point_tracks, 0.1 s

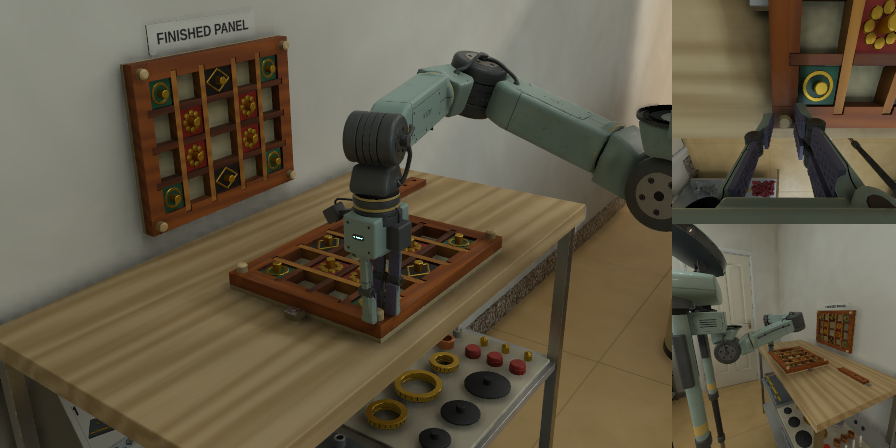R 59 115 1029, 3 92 39, 61 -32 72, 26. Base. Camera 548, -3 -93 -38
0: (375.7, 226.5, 0.982)
1: (367.0, 310.7, 1.012)
2: (385.4, 297.8, 1.045)
base: (0.000, 0.000, 0.000)

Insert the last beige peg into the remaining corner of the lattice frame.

0: (374.9, 216.0, 0.976)
1: (366.3, 301.1, 1.006)
2: (384.8, 288.4, 1.039)
